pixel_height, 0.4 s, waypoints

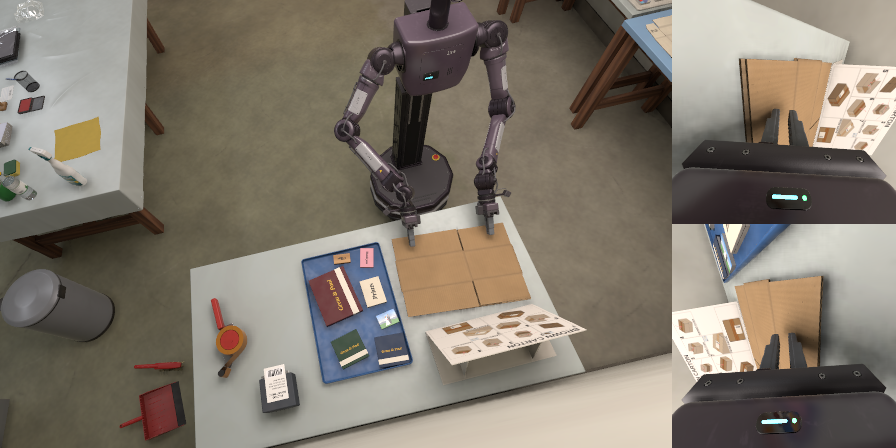R 168 1458 630, 10 57 -82, -6 83 56, 12. L 491 1462 670, 10 56 -82, 7 -83 -56, 12. Base. Camera 1492, -9 89 45, 99 10 0

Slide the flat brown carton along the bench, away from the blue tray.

R410240026501500501501 L488228024501500500501 B500500500
